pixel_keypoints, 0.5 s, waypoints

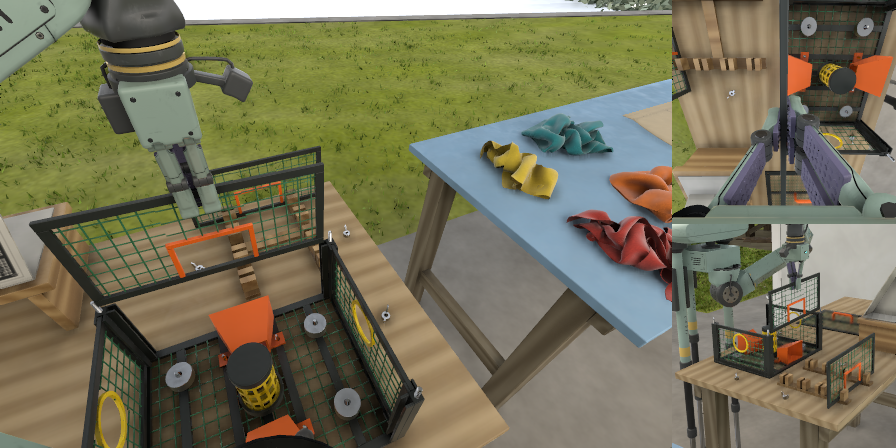R -166 -31 387, -2 72 69, 40 64 -66, 5. Base. Head -24 44. Camera 551, 0 -72 -69

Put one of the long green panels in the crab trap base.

R333326525366460515368474525 B500500500 E495500
